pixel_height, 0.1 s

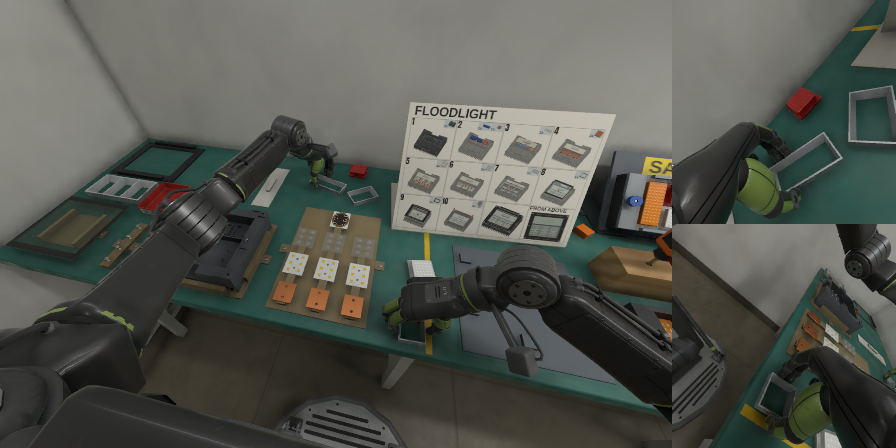R 145 494 179, 0 100 0, -98 0 18, 51, tips 15 14 124, 24 80 126, 6 80 126, -10 40 66, -22 39 59. L -43 493 625, 0 100 -1, -49 -1 -87, 42, tips 15 -18 124, 24 -75 125, 6 -76 125, -10 -40 66, -21 -39 60. Base. Head 12 48. Camera 507, 0 75 67, 100 0 0

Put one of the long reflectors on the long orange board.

R411326014500500500481t501511499i500495499m500495499r500500497l501500497 L321178015500500500482t501490498i499503499m500504498r500500498l501500498 B500500500
